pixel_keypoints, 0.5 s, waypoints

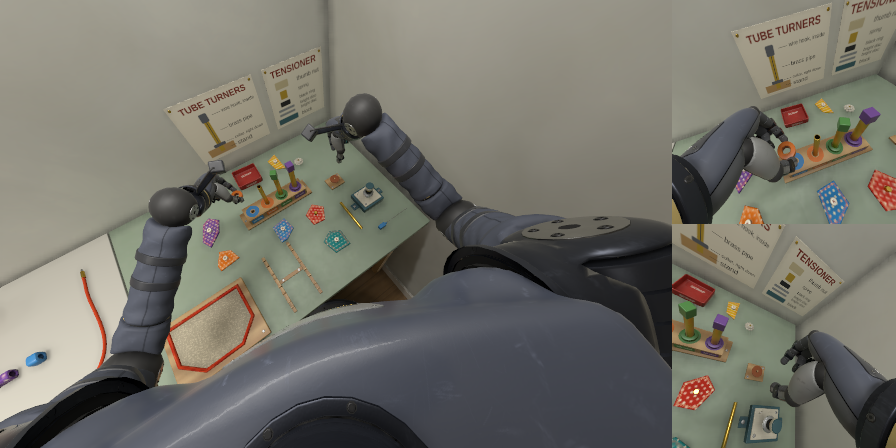R 1 -203 637, 0 43 90, -33 -85 41, 20, tips 15 23 124, 15 71 126, 6 43 74, -10 40 66, -22 39 59. L -279 -83 623, 35 16 92, 60 71 -35, 15, tips 16 -25 124, 15 -67 125, 7 -44 68, -10 -41 60, -22 -40 55. Base. Camera 1499, 0 -43 -90

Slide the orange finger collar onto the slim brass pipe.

R499338500503402497497383503t500500500i500500500m500500500r500500500l500500500 L388410570422438562419432553t500495499i501505499m500500499r500500500l500500500 B500500500
